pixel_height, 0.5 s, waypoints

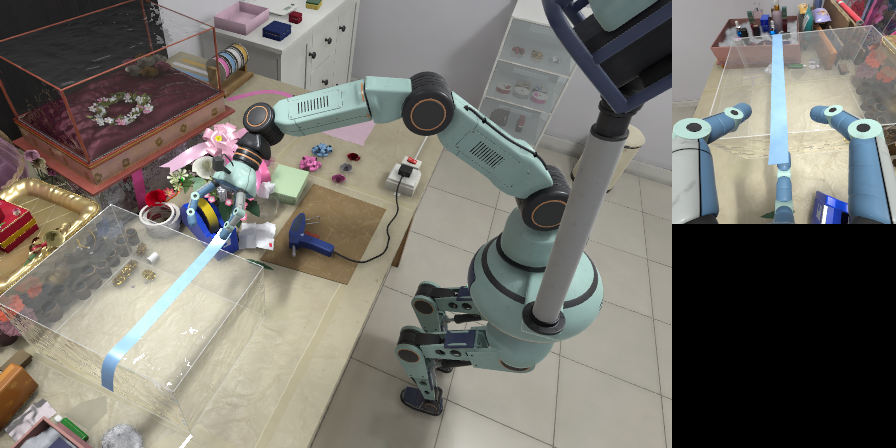R -197 696 642, -36 55 -76, -62 47 63, 72, tips 0 -49 147, 37 21 147, -36 21 147. Camera 925, 6 72 70, 100 -9 0

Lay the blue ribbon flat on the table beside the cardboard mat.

R216228221506498500455t500524500i479488500m519489500
